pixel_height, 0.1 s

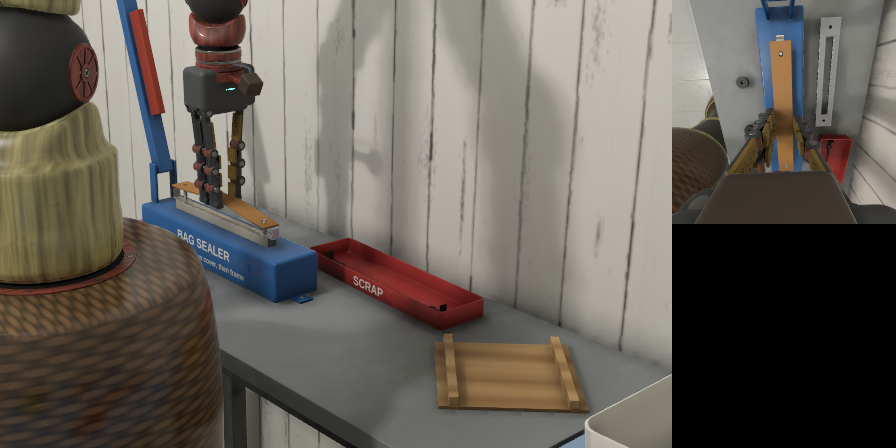R -161 461 1479, 0 100 -1, 76 0 65, 27. Camera 576, 0 33 94, 100 0 0

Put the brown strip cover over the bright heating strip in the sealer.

R222190111500500500494
